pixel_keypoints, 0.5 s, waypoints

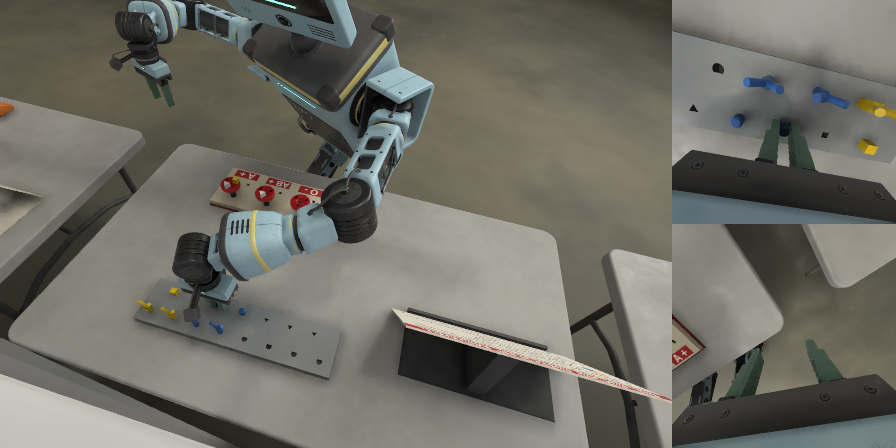R -547 -398 1041, -6 61 79, -80 -50 33, 59. L -282 192 789, -6 63 78, -96 -24 12, 14. Base. Camera 788, 6 -62 -79

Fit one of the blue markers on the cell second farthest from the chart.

R313255500 L369572482377609483385611485 B500500500
